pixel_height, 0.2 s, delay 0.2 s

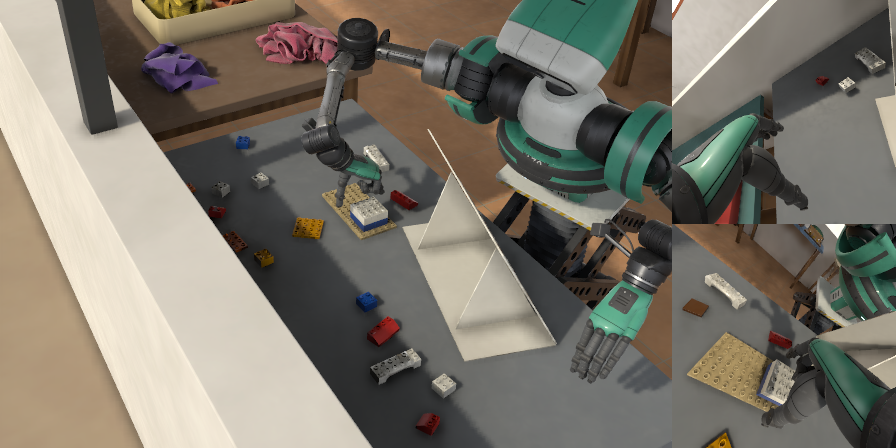R 61 1121 1486, 0 100 0, 90 0 44, 63, tips 16 -5 124, 15 103 125, 6 44 74, -10 40 66, -21 39 59. L 454 1041 943, 0 100 -1, 72 0 70, 96, tips 15 12 123, 21 -106 124, 4 -106 125, -13 -107 122, -28 -104 102. Base. Camera 1189, 0 63 78, 100 0 0

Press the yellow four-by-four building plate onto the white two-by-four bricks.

R318198084500553500477t500514493i500482492m500500499r500500500l501500499 L596349148 B500500500
